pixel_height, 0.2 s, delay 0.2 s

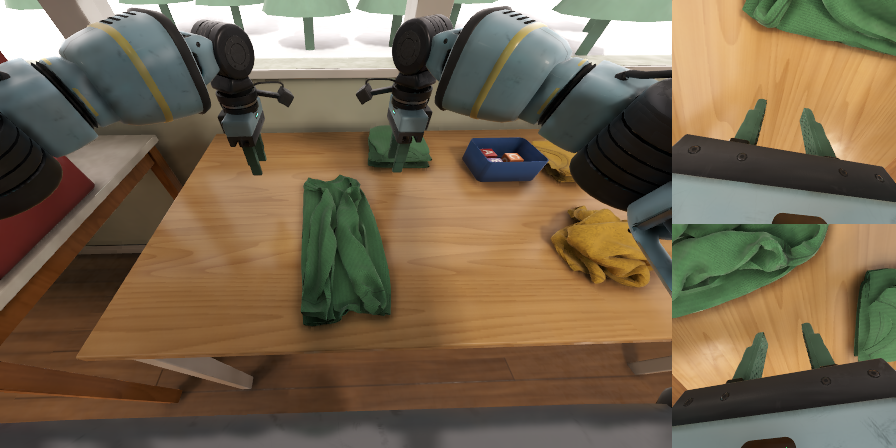R 136 295 444, 0 100 0, -2 0 100, 45. L -176 300 439, 0 100 1, 3 1 -100, 44. Base. Head -1 50. Camera 422, 0 76 65, 100 0 0

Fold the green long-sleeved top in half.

R394159127 L258162122 B554493502
